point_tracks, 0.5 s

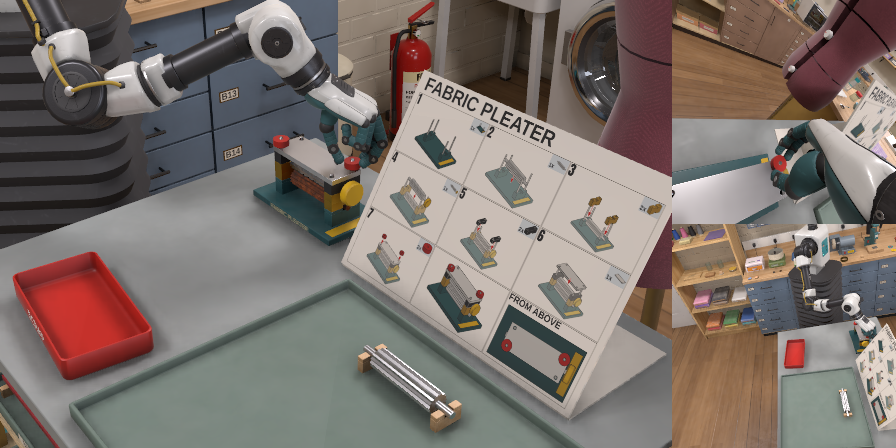R 23 -101 1450, 0 85 53, 100 1 -3, 22, tips 16 29 124, 25 66 125, 6 66 125, -10 40 60, -22 40 54. Base. Camera 786, 0 -85 -52
0: (350.8, 81.1, 1.387)
1: (336.5, 155.2, 1.450)
2: (364.3, 155.5, 1.449)
3: (0.016, 0.029, 0.124)
4: (0.025, 0.066, 0.125)
5: (0.006, 0.066, 0.125)
6: (-0.010, 0.040, 0.060)
7: (-0.022, 0.040, 0.054)
base: (0.000, 0.000, 0.000)

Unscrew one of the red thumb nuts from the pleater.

0: (351.1, 82.8, 1.390)
1: (341.3, 153.5, 1.463)
2: (360.8, 160.6, 1.442)
3: (0.015, 0.030, 0.124)
4: (0.024, 0.064, 0.125)
5: (0.006, 0.062, 0.125)
6: (-0.010, 0.040, 0.066)
7: (-0.021, 0.039, 0.059)
